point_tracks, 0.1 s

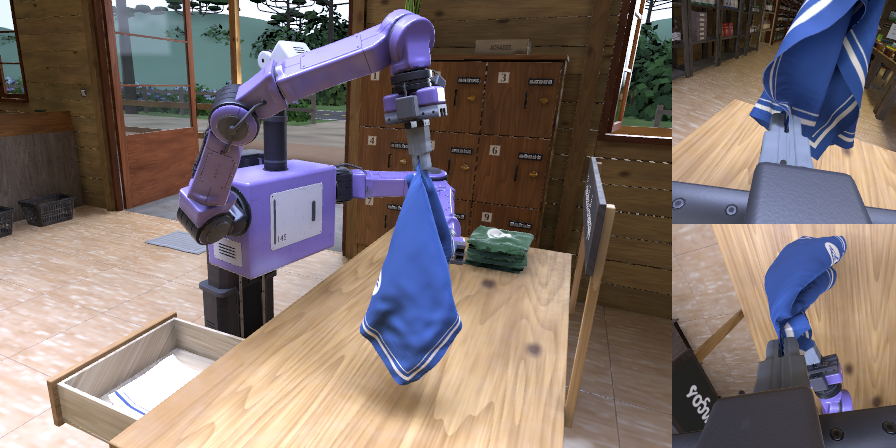R 150 -106 819, 16 97 19, -86 4 51, 3. L 218 86 965, -22 31 -92, -97 -12 19, 2. Base. Camera 1414, 2 -96 -29
0: (411.9, 91.8, 0.796)
1: (427.2, 161.4, 0.813)
2: (414.7, 162.9, 0.825)
10: (441.5, 244.1, 1.076)
11: (435.6, 264.1, 0.968)
12: (446.4, 265.5, 0.963)
base: (0.000, 0.000, 0.000)

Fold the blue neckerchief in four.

0: (409.2, 94.7, 0.798)
1: (424.7, 164.1, 0.816)
2: (410.6, 165.6, 0.828)
10: (435.1, 231.1, 1.094)
11: (434.5, 255.1, 0.986)
12: (444.2, 256.0, 0.984)
